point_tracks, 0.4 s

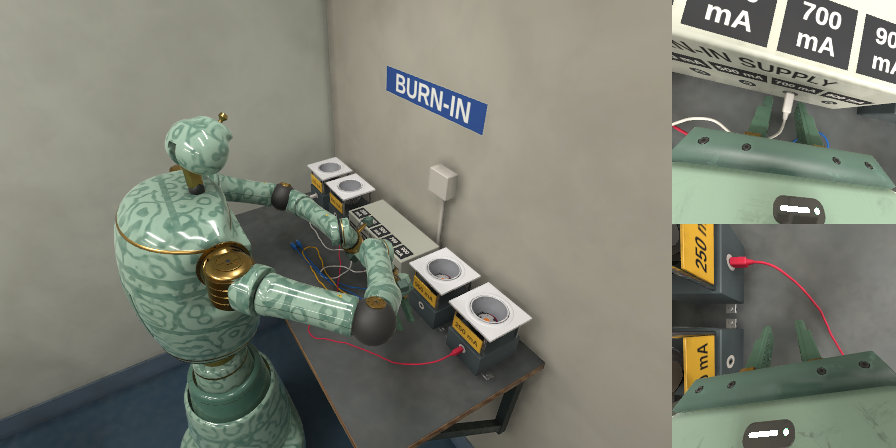R 185 264 1088, 39 90 21, -75 44 -49, 32. L 125 122 1330, 55 48 69, 48 50 -72, 32. Base. Camera 960, -5 -81 -59
0: (387.6, 282.2, 1.063)
1: (409.8, 315.5, 1.101)
2: (397.1, 326.1, 1.076)
10: (354.4, 244.0, 1.247)
11: (377.3, 264.5, 1.311)
12: (368.7, 255.7, 1.349)
base: (0.000, 0.000, 0.000)

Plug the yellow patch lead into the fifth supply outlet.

0: (374.8, 272.0, 1.105)
1: (396.7, 304.4, 1.143)
2: (384.1, 314.4, 1.118)
10: (339.2, 235.3, 1.247)
11: (360.8, 253.2, 1.326)
12: (349.8, 246.3, 1.357)
